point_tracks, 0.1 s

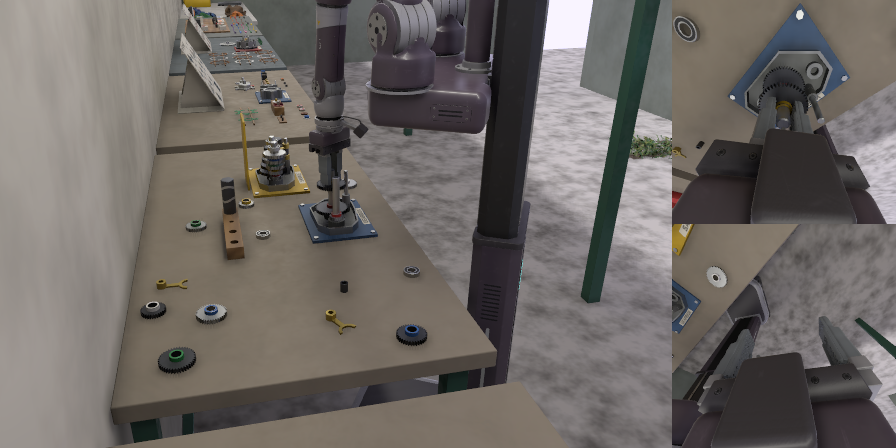R 161 -470 1786, 1 91 42, 33 -40 85, 94. L -13 -113 1490, 2 91 42, 69 -32 65, 24. Base. Camera 648, -1 -90 -43
0: (391.1, 20.0, 1.735)
1: (384.8, 66.4, 1.737)
2: (394.7, 59.5, 1.835)
10: (328.6, 129.1, 1.440)
11: (335.9, 174.3, 1.505)
12: (323.4, 179.1, 1.476)
base: (0.000, 0.000, 0.000)

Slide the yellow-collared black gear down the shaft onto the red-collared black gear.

0: (391.1, 20.1, 1.736)
1: (384.8, 66.4, 1.738)
2: (394.7, 59.5, 1.835)
10: (329.1, 139.9, 1.451)
11: (333.0, 185.6, 1.508)
12: (327.2, 187.9, 1.495)
